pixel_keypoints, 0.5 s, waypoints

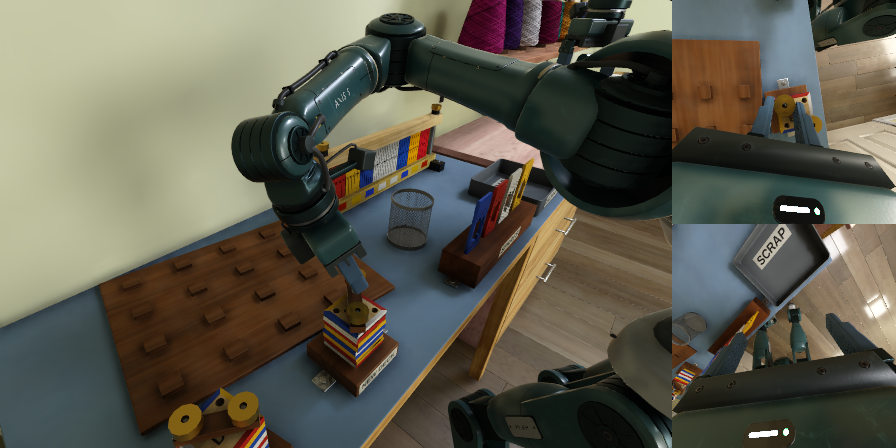R 515 -295 738, -2 84 54, 96 -14 25, 110. L 21 68 465, 39 67 63, 41 49 -77, 28. Base. Camera 439, 2 -84 -53

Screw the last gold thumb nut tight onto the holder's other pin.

R764194500 L478494515520596525509572501 B500500500
